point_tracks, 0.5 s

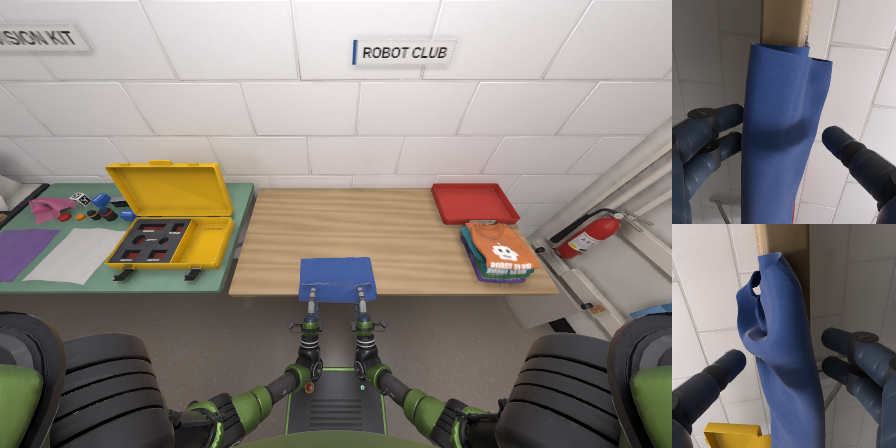R 91 278 874, -7 -69 72, 1 72 70, 55, tips 0 -37 146, 12 36 147, -12 36 146. L -86 279 872, 3 -70 71, 0 -72 -70, 56, tips 0 37 145, 12 -36 146, -12 -36 147. Base. Head 0 52. Camera 856, 0 -61 -79
0: (363.5, 325.7, 0.788)
1: (359.0, 289.3, 0.847)
2: (357.8, 298.9, 0.900)
3: (0.000, -0.037, 0.146)
4: (0.012, 0.036, 0.147)
5: (-0.012, 0.036, 0.146)
10: (309.6, 326.3, 0.787)
11: (312.4, 289.7, 0.846)
12: (313.7, 299.3, 0.899)
13: (0.000, 0.037, 0.145)
14: (0.012, -0.036, 0.146)
15: (-0.012, -0.036, 0.147)
base: (0.000, 0.000, 0.000)
head: (0.001, 0.908)

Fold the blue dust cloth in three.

0: (363.9, 327.7, 0.772)
1: (359.4, 290.5, 0.832)
2: (358.2, 300.2, 0.885)
10: (309.0, 328.2, 0.772)
11: (311.9, 290.8, 0.831)
12: (313.2, 300.5, 0.884)
13: (0.000, 0.037, 0.144)
14: (0.012, -0.036, 0.147)
head: (0.001, 0.909)
